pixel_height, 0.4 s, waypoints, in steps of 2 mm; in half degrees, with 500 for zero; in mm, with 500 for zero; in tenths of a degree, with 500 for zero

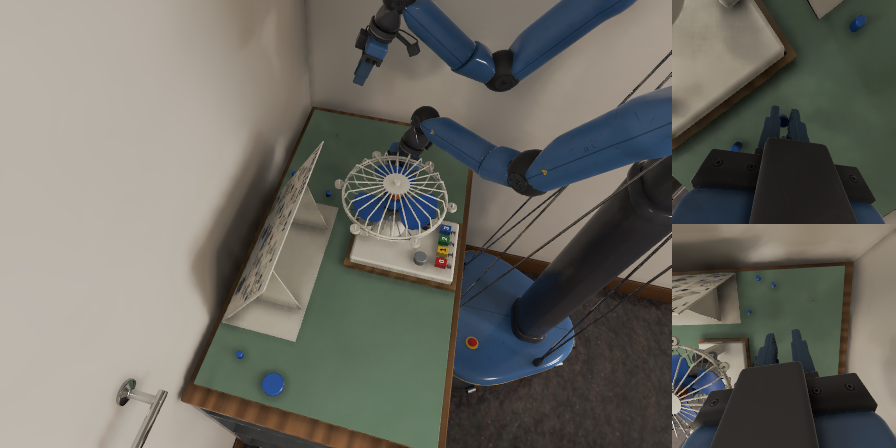R 63 662 923, -34 94 4, 12 0 99, 23. L 160 933 784, -32 93 -18, -49 0 87, 15. Base. Camera 1806, 0 82 57, 100 0 0

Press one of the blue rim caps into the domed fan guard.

R359075572 L386153490499558499485
